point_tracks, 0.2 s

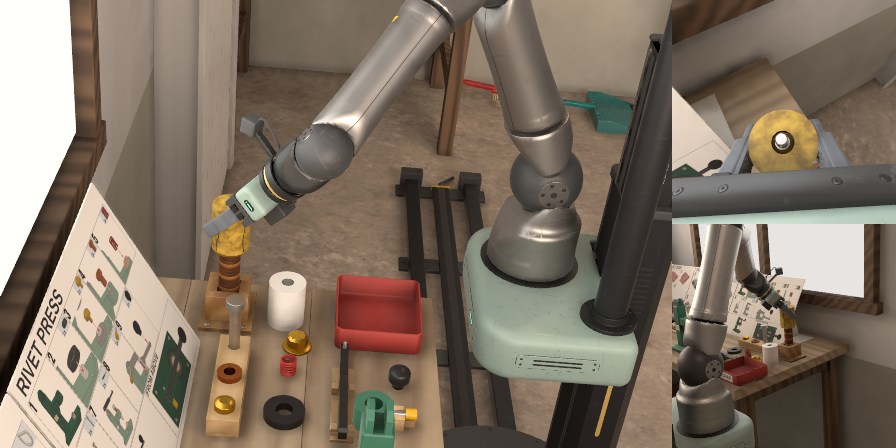R -164 -8 1640, -66 40 63, 46 -45 76, 53. Camera 1064, 8 -84 -54
0: (274.8, 183.0, 1.564)
1: (209.6, 229.0, 1.612)
2: (236.4, 206.5, 1.668)

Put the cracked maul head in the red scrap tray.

0: (274.8, 179.6, 1.560)
1: (211.4, 223.9, 1.612)
2: (234.9, 204.6, 1.661)
